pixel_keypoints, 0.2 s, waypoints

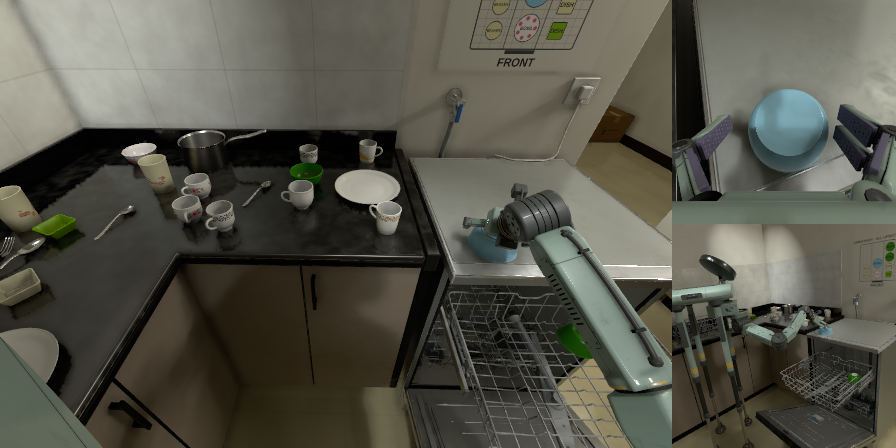R 385 18 699, 26 12 96, 93 23 -28, 120. Base. Head 32 39. Camera 1346, 0 -78 -63

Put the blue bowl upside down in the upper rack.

R675496477627495481692516480 B500500500
